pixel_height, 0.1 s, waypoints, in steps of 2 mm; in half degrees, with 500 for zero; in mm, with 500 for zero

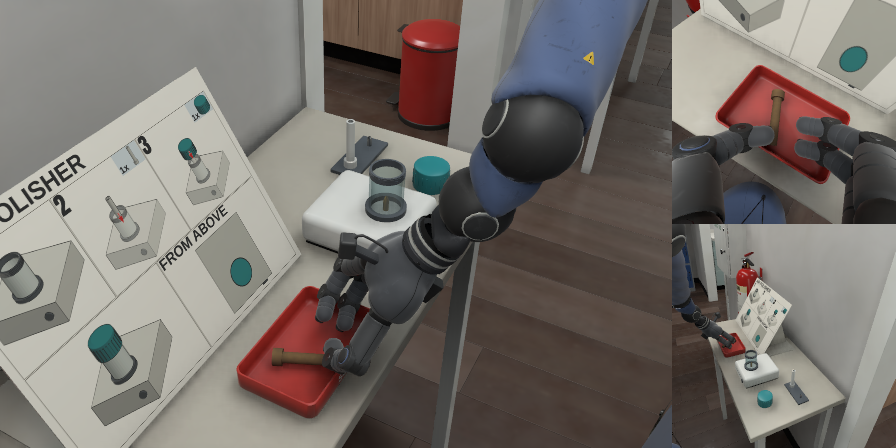R -10 665 605, -57 82 7, 4 -6 100, 24, tips 0 -23 159, 15 23 160, -15 24 160. Camera 1566, 0 63 78, 100 0 0

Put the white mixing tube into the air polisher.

R334335451500500494499t500500500i500498500m500498500
